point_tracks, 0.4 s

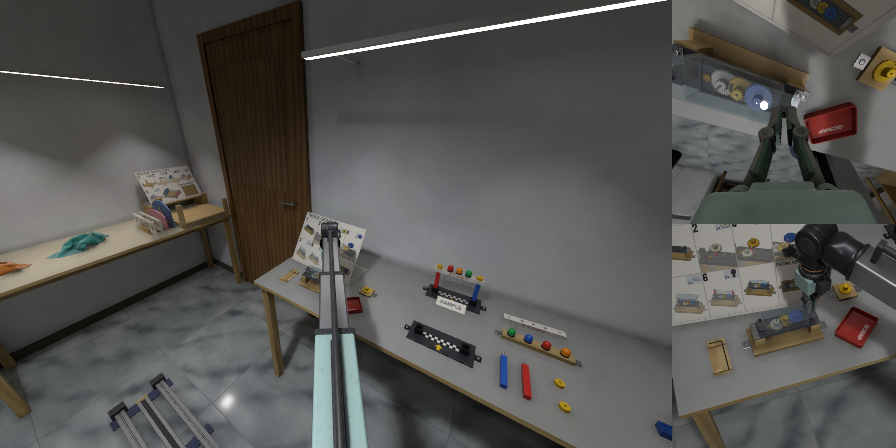R -28 235 1116, 0 92 40, 98 7 -17, 5. Camera 771, 0 -92 -40
0: (328.8, 250.6, 1.068)
1: (326.4, 272.2, 1.119)
2: (331.6, 272.8, 1.114)

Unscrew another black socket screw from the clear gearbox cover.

0: (328.7, 250.7, 1.068)
1: (326.5, 270.7, 1.131)
2: (331.6, 274.7, 1.102)
